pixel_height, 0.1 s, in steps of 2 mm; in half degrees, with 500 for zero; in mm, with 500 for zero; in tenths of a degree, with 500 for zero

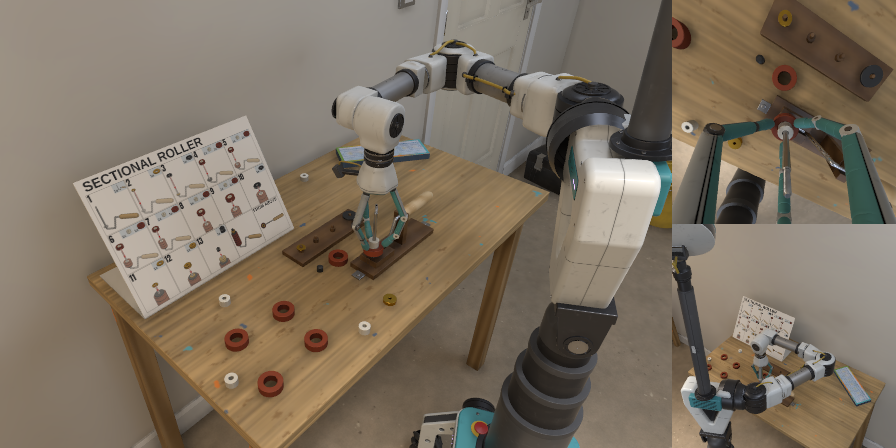R 89 700 886, 0 100 0, 67 0 74, 35, tips 0 -24 199, 21 12 199, -21 13 199. Base. Camera 1555, 0 59 80, 100 -1 0

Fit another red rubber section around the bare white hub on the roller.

R373232438500500500501t500500500i500500500m501500500 B500500500
